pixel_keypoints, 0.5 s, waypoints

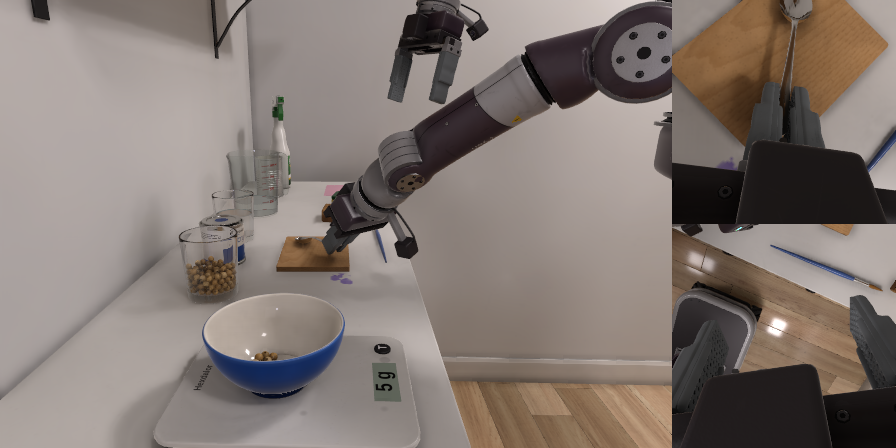R 133 -215 758, -22 96 15, -53 -24 81, 94. L -3 32 771, -42 51 75, 80 -18 57, 9. Camera 285, 0 -96 -28

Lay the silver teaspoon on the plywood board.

R597194499 L531475503502531499493534506
